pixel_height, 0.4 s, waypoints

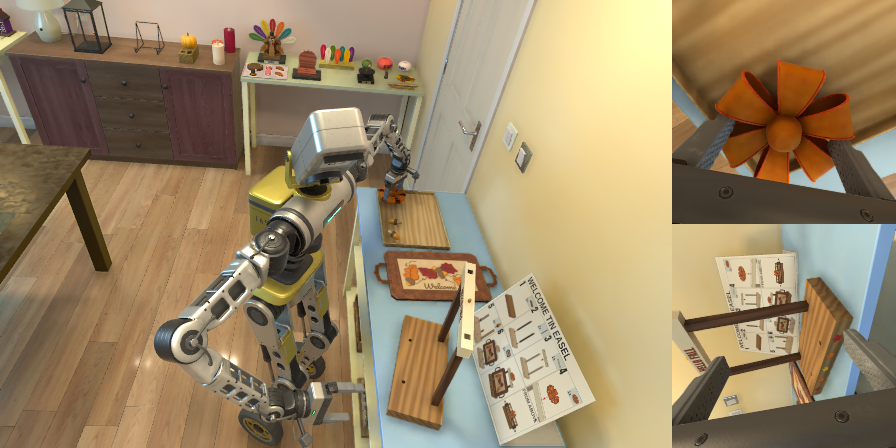R 145 1074 545, 95 23 18, -21 97 -16, 110. L 374 1188 1597, 0 100 0, -67 0 -75, 90. Base. Camera 1233, 6 66 75, 100 -10 0

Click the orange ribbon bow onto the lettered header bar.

R350402159 L412200102487507507498 B500500500
